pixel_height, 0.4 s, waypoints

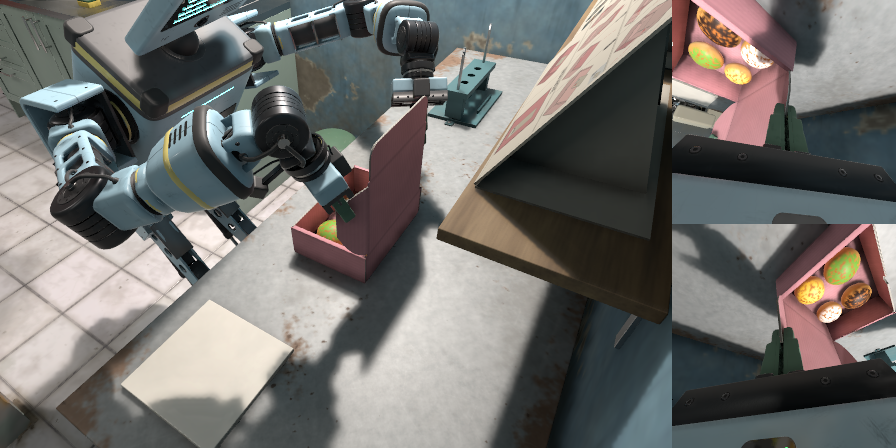R 0 464 537, 39 90 18, -43 1 90, 2. L 159 488 792, 1 76 -65, 100 -1 0, 2. Camera 657, -2 67 74, 100 3 0

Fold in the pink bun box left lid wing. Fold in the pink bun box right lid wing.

R340207190499534497498 L410140166498465497498
